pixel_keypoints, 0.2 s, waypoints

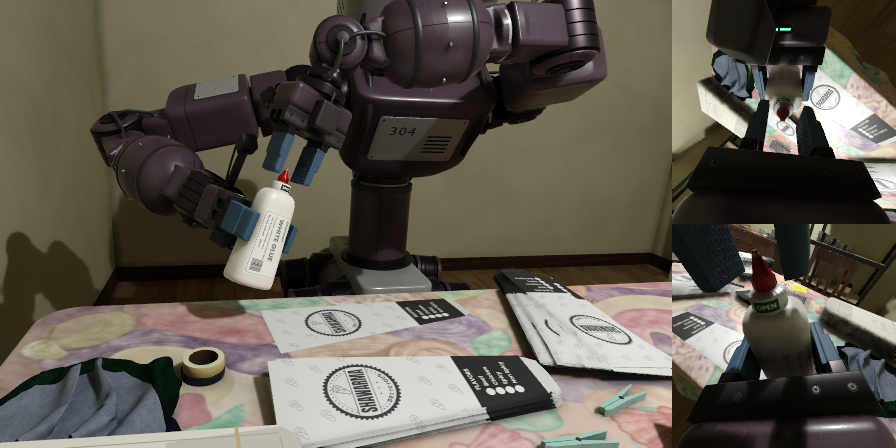R -90 9 654, 67 29 -68, -63 -26 -73, 58. L -62 -72 661, -37 93 -4, 74 32 59, 36. Camera 313, 5 -96 -27

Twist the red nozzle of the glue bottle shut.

R377471496444518493401498498 L499263513481398512449372513
